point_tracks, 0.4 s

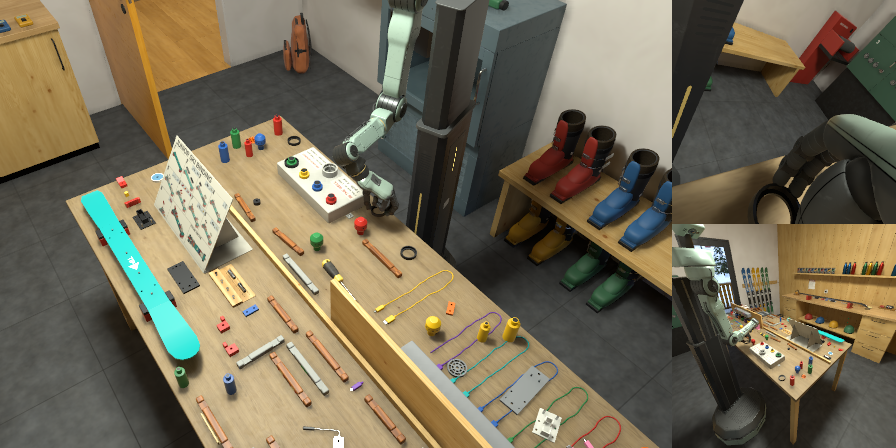R 155 -58 2028, 0 71 70, 95 21 -21, 51, tips 20 20 148, 31 90 150, 8 90 149, -13 50 69. Base. Camera 2298, 0 -71 -71
0: (379.9, 181.5, 1.943)
1: (368.4, 204.8, 2.035)
2: (387.6, 208.9, 2.020)
3: (0.020, 0.020, 0.148)
4: (0.031, 0.090, 0.150)
5: (0.008, 0.090, 0.149)
6: (-0.013, 0.050, 0.069)
base: (0.000, 0.000, 0.000)

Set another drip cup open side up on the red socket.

0: (356.7, 169.4, 1.925)
1: (349.3, 192.1, 2.023)
2: (362.0, 198.8, 1.998)
3: (0.020, 0.028, 0.148)
4: (0.030, 0.087, 0.149)
5: (0.008, 0.088, 0.149)
6: (-0.013, 0.052, 0.067)
